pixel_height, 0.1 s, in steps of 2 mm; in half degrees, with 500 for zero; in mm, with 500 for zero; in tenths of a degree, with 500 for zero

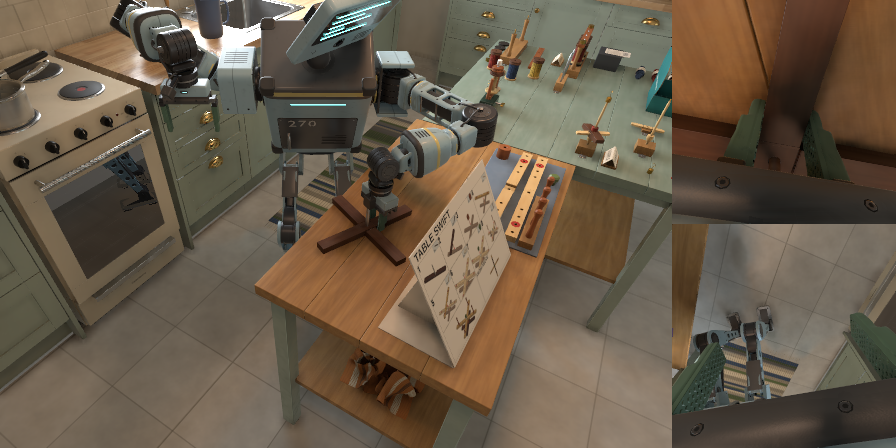R -357 595 1038, 0 100 0, -100 0 -6, 110. L 146 868 980, 1 100 0, 55 -1 -84, 33. Base. Camera 1661, 2 67 75, 100 -3 0

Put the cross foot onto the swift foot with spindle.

R193125533 L376222396499500501516 B500500500
